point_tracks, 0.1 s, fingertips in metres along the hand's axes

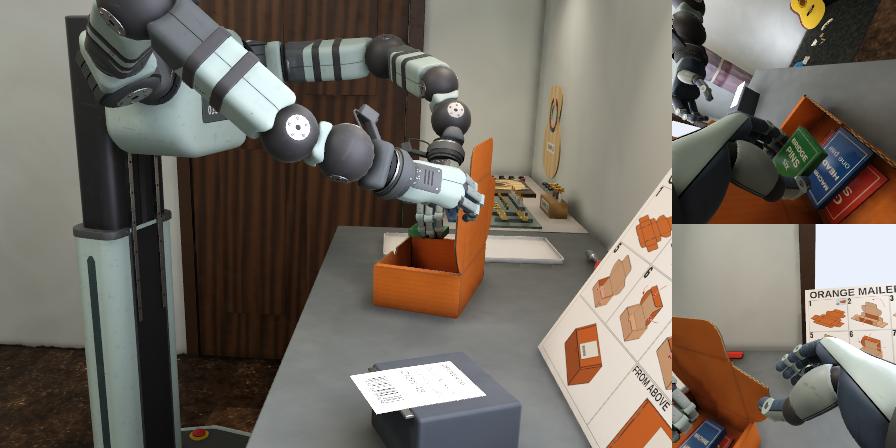R 158 -31 895, 31 36 88, 94 2 -34, 36, tips 12 15 104, 17 64 105, 3 64 105, -11 64 102. L 162 7 1095, 5 97 22, 40 -22 89, 40, tips 11 -13 104, 18 -66 105, 3 -66 105, -10 -66 102. Base. Camera 390, 1 -97 -25
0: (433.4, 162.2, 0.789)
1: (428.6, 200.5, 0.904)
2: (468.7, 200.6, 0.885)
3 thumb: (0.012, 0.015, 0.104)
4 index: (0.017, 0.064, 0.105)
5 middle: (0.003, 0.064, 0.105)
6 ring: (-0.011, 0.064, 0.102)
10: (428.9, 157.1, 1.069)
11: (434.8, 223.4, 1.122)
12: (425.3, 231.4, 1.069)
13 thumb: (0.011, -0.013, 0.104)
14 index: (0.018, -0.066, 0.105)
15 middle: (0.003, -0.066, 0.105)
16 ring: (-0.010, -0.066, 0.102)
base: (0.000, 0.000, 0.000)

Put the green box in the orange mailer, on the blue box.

0: (433.4, 162.3, 0.789)
1: (428.6, 200.6, 0.904)
2: (468.7, 200.7, 0.885)
5 middle: (0.003, 0.063, 0.105)
10: (427.5, 177.7, 1.078)
11: (432.3, 243.5, 1.124)
12: (425.2, 250.3, 1.084)
13 thumb: (0.011, -0.025, 0.102)
14 index: (0.018, -0.059, 0.105)
15 middle: (0.003, -0.062, 0.104)
16 ring: (-0.010, -0.064, 0.102)
